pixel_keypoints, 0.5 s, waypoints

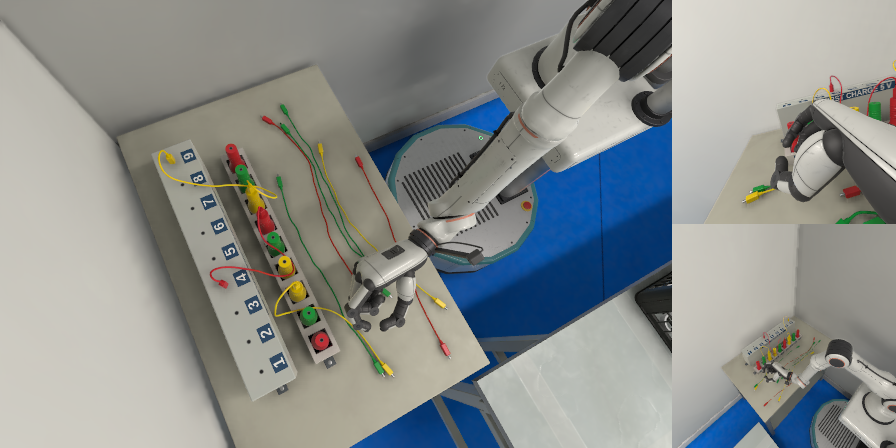R 76 217 777, -18 95 24, -92 -8 -38, 8, tips 25 45 155, 25 88 156, 9 62 105, -14 57 94, -30 55 85. Base. Camera 891, 7 -31 -95

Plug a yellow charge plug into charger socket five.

R542638448555682510543697510t500500500i501500500m500500500r500500500l500500499 B500500500
